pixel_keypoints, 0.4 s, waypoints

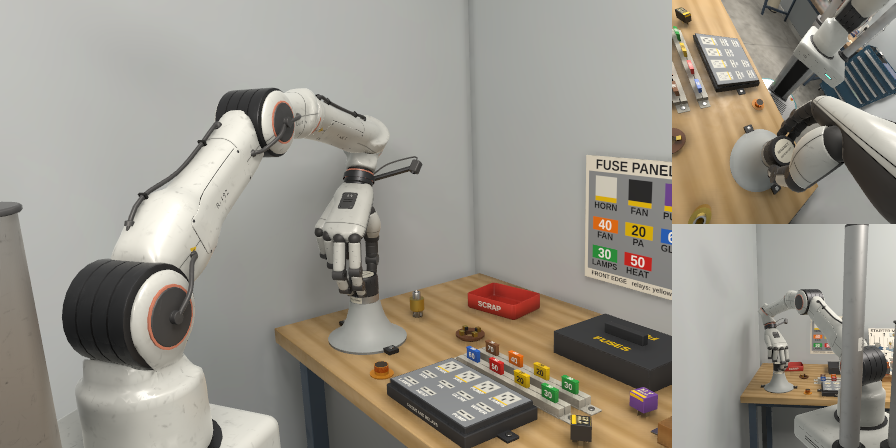R 56 113 1306, 14 92 35, -45 38 -81, 55, tips 22 28 176, 34 105 178, 9 105 178, -14 57 94, -30 55 85. Base. Camera 536, -7 -97 -22

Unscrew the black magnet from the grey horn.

R526500498523571496530589504t503540489i498478496m500479493r500500494l501501494 B500500500
